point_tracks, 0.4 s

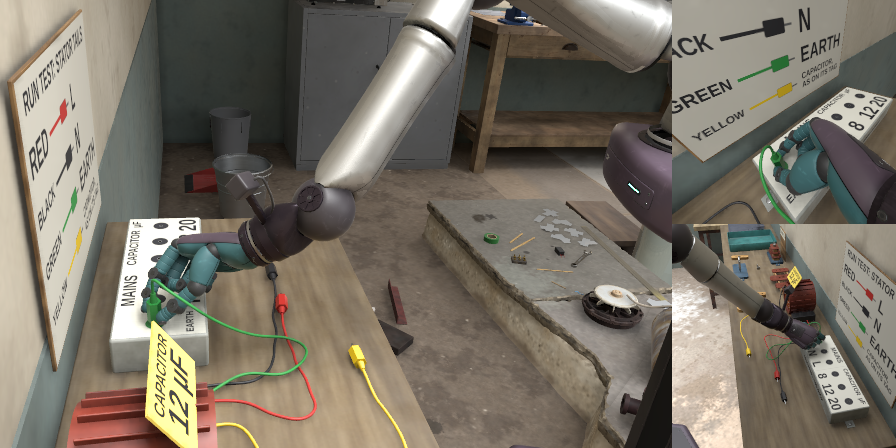R -216 104 758, -55 82 -16, -71 -36 61, 2, tips 14 35 124, 21 59 125, 7 45 63, -10 43 56, -22 42 51. Camera 509, 7 -90 -44
0: (215.5, 227.5, 0.777)
1: (163.1, 312.0, 0.751)
2: (153.5, 304.1, 0.765)
3: (0.014, 0.035, 0.124)
4: (0.021, 0.059, 0.125)
5: (0.007, 0.045, 0.063)
6: (-0.010, 0.043, 0.056)
7: (-0.022, 0.042, 0.051)

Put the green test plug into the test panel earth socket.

0: (213.4, 224.9, 0.776)
1: (161.9, 310.3, 0.748)
2: (150.1, 300.5, 0.765)
3: (0.014, 0.030, 0.124)
4: (0.019, 0.063, 0.125)
5: (0.006, 0.044, 0.063)
6: (-0.011, 0.043, 0.056)
7: (-0.021, 0.042, 0.051)
